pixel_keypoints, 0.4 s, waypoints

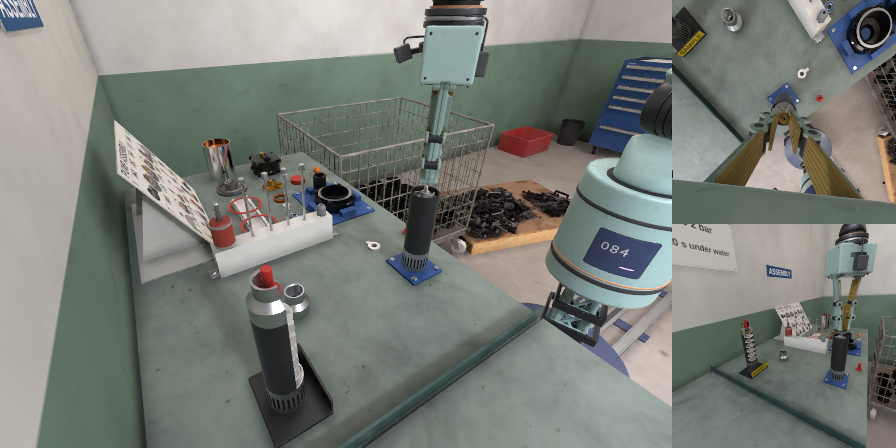R 183 -108 623, 1 83 55, 25 -54 81, 21. Base. Camera 508, -1 -83 -55

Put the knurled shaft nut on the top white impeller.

R601330509590428514591418503 B500500500
